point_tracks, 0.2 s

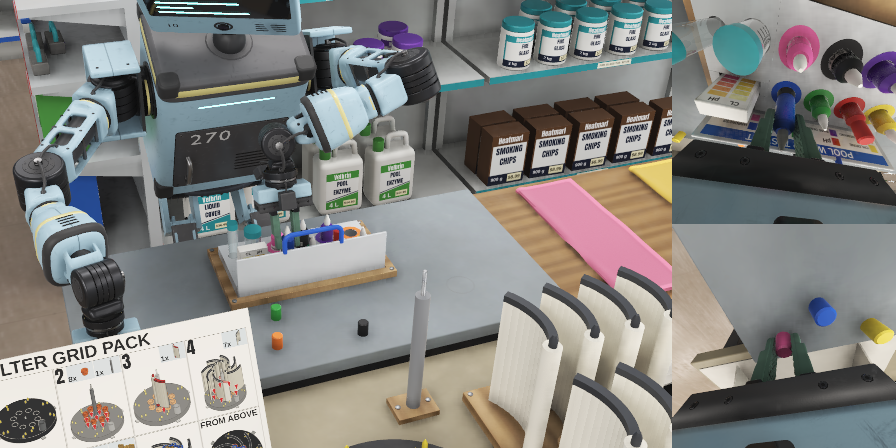R -387 291 1589, 5 92 39, 94 -18 29, 20. L -100 35 1849, 8 95 29, 94 -17 30, 27. Base. Camera 1142, 2 -83 -55
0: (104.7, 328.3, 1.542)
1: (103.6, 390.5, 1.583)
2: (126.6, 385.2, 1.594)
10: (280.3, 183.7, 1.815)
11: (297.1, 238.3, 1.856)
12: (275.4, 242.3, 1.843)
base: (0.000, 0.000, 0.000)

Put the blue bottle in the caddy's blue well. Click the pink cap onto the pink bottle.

0: (104.7, 328.2, 1.542)
1: (105.3, 390.1, 1.583)
2: (125.1, 385.5, 1.593)
10: (280.0, 184.8, 1.817)
11: (295.6, 239.5, 1.858)
12: (276.3, 243.1, 1.846)
